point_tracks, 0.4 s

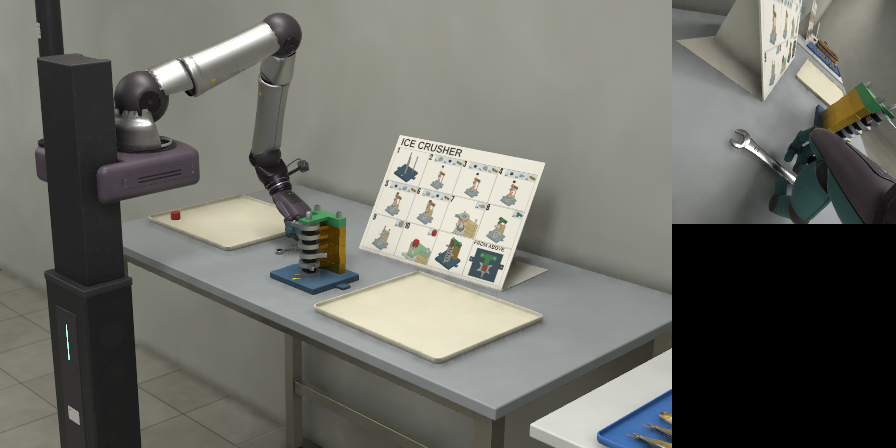R -86 49 2538, 1 96 29, 68 21 -71, 13, tips 18 27 106, 18 67 108, 7 43 74, -10 40 66, -21 39 59. Base. Camera 813, 0 -95 -30
0: (299.2, 196.1, 2.503)
1: (295.8, 241.5, 2.550)
2: (304.6, 244.5, 2.526)
3: (0.018, 0.027, 0.106)
4: (0.018, 0.067, 0.108)
5: (0.007, 0.043, 0.074)
6: (-0.010, 0.040, 0.066)
7: (-0.021, 0.039, 0.059)
base: (0.000, 0.000, 0.000)

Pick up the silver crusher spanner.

0: (303.0, 197.2, 2.501)
1: (299.5, 242.6, 2.548)
2: (308.3, 245.6, 2.524)
3: (0.018, 0.028, 0.106)
4: (0.018, 0.067, 0.107)
5: (0.007, 0.044, 0.074)
6: (-0.010, 0.040, 0.065)
